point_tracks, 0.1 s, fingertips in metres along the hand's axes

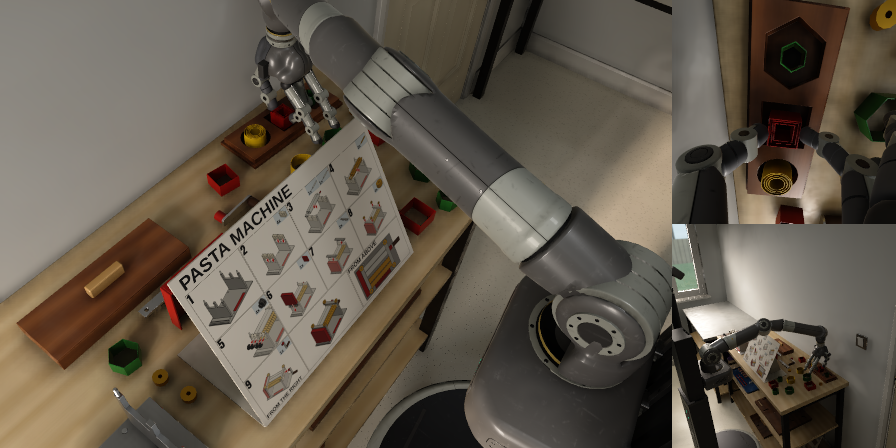R -114 -250 1278, -6 61 79, 80 50 -33, 36, tips 0 -31 176, 30 115 165, 0 28 178, -30 115 164. Base. Camera 915, 5 -61 -79
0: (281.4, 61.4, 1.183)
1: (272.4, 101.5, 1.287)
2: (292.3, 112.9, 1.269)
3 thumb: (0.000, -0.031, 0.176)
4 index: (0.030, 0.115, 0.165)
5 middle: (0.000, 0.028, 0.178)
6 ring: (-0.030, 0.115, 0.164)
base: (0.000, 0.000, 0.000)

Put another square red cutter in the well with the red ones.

0: (281.7, 61.1, 1.183)
1: (272.8, 101.3, 1.287)
2: (292.3, 112.5, 1.269)
4 index: (0.030, 0.116, 0.164)
5 middle: (0.000, 0.029, 0.178)
base: (0.000, 0.000, -0.001)
